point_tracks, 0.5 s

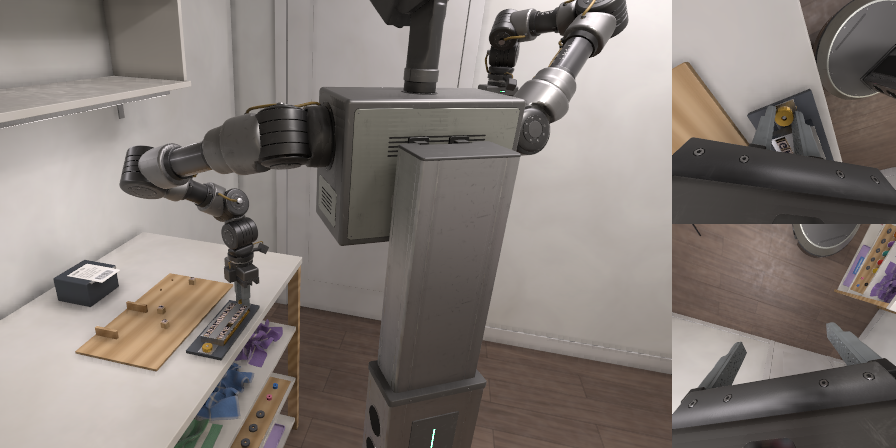R 471 -296 1381, -4 92 39, -95 8 -29, 110. L -263 215 1285, -4 92 39, 64 33 -69, 23. Base. Camera 742, 4 -92 -39
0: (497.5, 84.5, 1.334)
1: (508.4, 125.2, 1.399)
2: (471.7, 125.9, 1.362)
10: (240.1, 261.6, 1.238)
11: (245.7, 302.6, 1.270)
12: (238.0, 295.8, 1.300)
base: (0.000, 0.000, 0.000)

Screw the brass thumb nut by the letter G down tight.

0: (497.6, 84.5, 1.334)
1: (508.4, 125.3, 1.399)
2: (471.7, 126.0, 1.362)
10: (240.1, 260.9, 1.237)
11: (247.0, 303.1, 1.265)
12: (236.7, 294.2, 1.304)
